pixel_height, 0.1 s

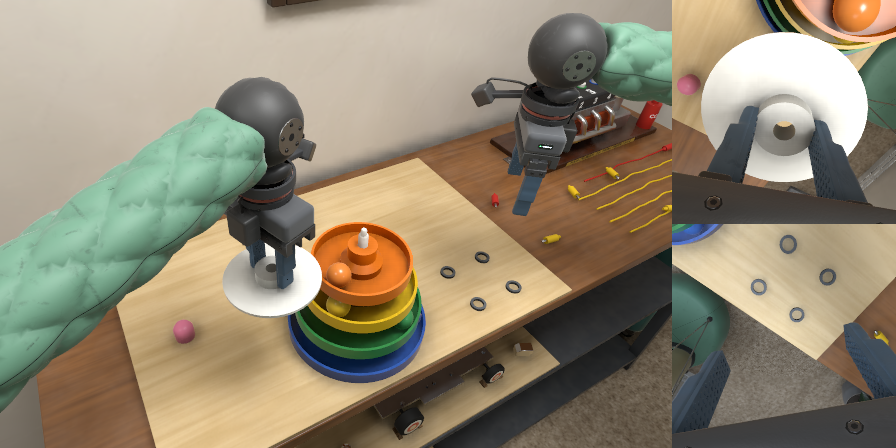R 288 443 585, 0 100 0, 19 0 98, 90. L -70 459 423, 0 100 0, 75 0 -66, 40. Camera 686, 2 67 74, 100 -3 0

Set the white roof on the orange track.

R518185243500500500500 L301239253500500500490
